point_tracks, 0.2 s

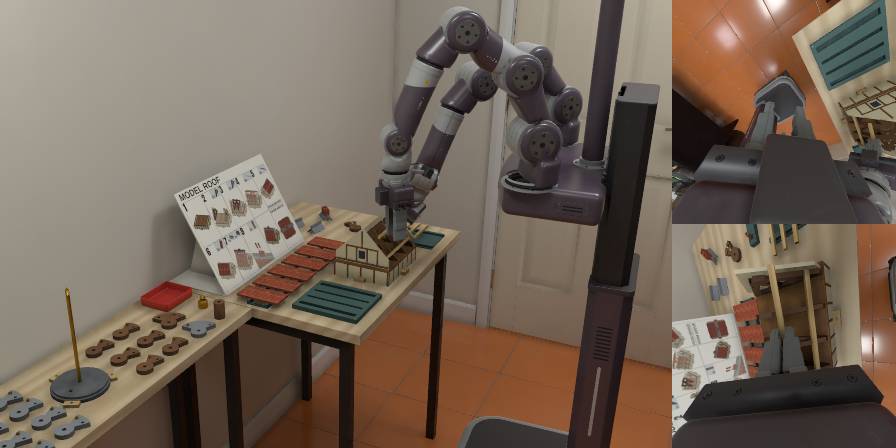R 159 2 2153, -30 56 77, 76 63 -16, 7. L 140 20 1801, 3 93 38, -35 -34 87, 28. Base. Camera 948, 0 -93 -37
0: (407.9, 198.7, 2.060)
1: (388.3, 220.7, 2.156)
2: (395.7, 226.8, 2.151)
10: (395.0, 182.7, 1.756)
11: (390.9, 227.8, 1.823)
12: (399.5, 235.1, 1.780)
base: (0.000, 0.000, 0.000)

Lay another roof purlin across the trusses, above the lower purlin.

0: (406.6, 201.0, 2.059)
1: (387.2, 223.4, 2.153)
2: (392.6, 228.0, 2.150)
10: (395.1, 182.6, 1.757)
11: (391.0, 227.6, 1.823)
12: (399.6, 235.0, 1.781)
